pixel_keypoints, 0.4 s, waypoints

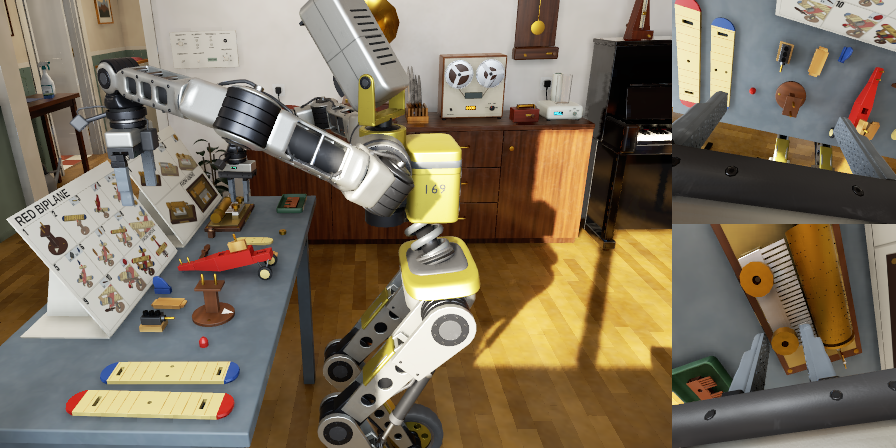R -307 -83 1732, 3 93 37, -98 -5 20, 33. L -373 -67 1030, 3 93 37, 3 -37 93, 110. Base. Camera 612, -3 -93 -37

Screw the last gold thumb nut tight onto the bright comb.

R400406500411457513397463487 L294354501 B499500500
